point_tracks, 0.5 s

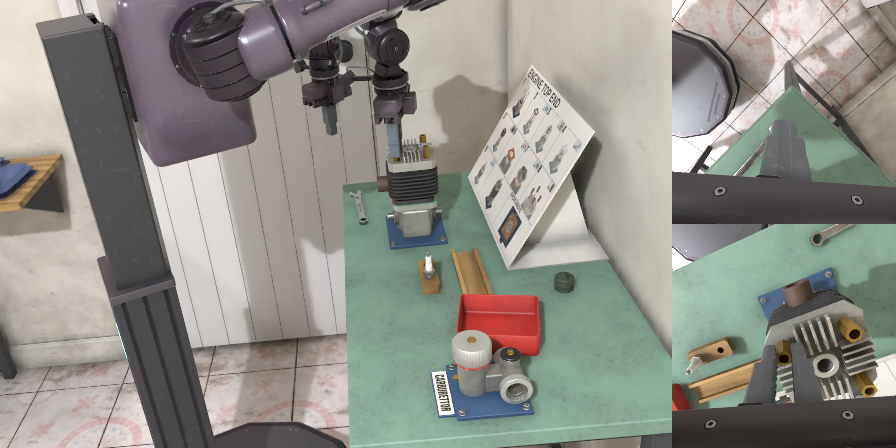R 119 -148 1425, 12 87 47, 28 -48 83, 12. L -11 -225 1718, 11 88 47, 77 -37 51, 0. Base. Camera 755, -11 -88 -47
0: (390.0, 89.7, 1.369)
1: (393.3, 151.3, 1.412)
2: (396.7, 144.9, 1.438)
10: (324.5, 79.5, 1.662)
11: (333.8, 127.1, 1.724)
12: (327.3, 129.7, 1.713)
base: (0.000, 0.000, 0.000)

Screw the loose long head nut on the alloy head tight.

0: (389.1, 90.2, 1.369)
1: (389.3, 149.7, 1.423)
2: (398.9, 147.7, 1.427)
10: (324.7, 79.5, 1.662)
11: (334.0, 127.0, 1.724)
12: (327.4, 129.6, 1.713)
